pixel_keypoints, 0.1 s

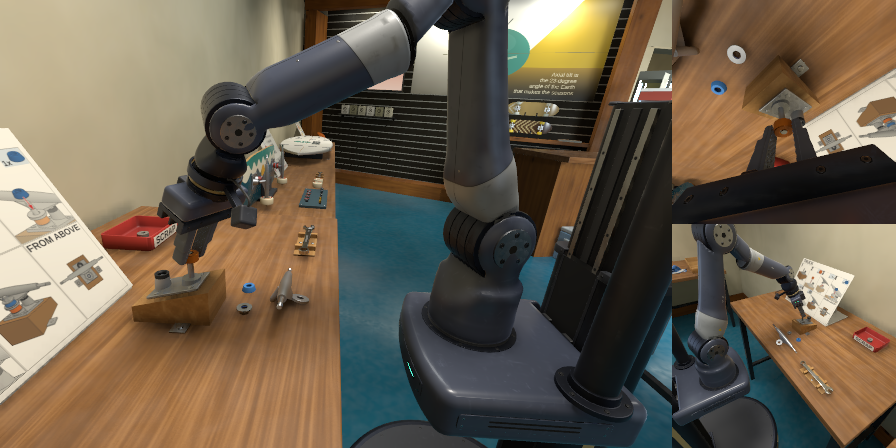R -224 42 500, -45 76 47, -44 27 -86, 24. Base. Camera 323, 7 -94 -33

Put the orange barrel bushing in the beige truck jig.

R375451504361541484349548525 B500500500
